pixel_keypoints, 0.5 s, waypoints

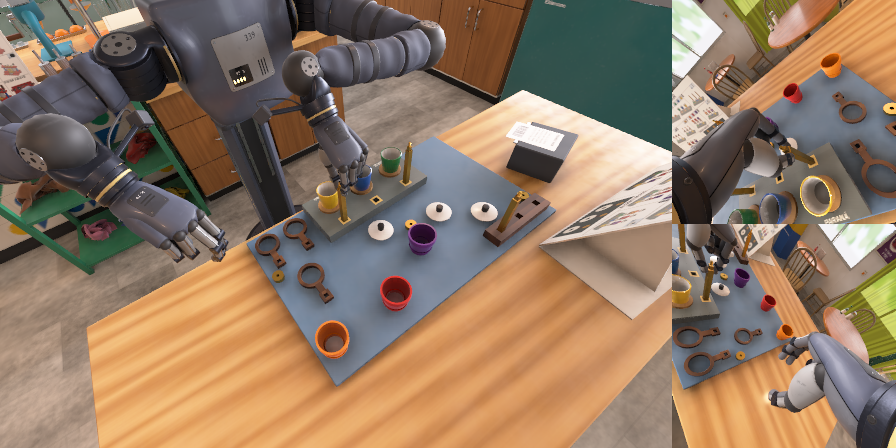R -222 36 507, 10 62 77, 92 23 -31, 50, tips 15 15 124, 24 79 125, 6 79 125, -10 40 66, -22 39 59. L 12 -74 629, 10 62 78, -60 -58 55, 0, tips 15 -35 124, 16 -55 126, 7 -45 62, -11 -43 56, -22 -42 51. Base. Camera 589, -10 -62 -78

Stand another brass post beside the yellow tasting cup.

R327456500351523498382538502t500500500i500500500m500500500r500500500l500500499 L499375506503445502507450508t501493498i501508497m500500501r501500499l501501499 B500500500
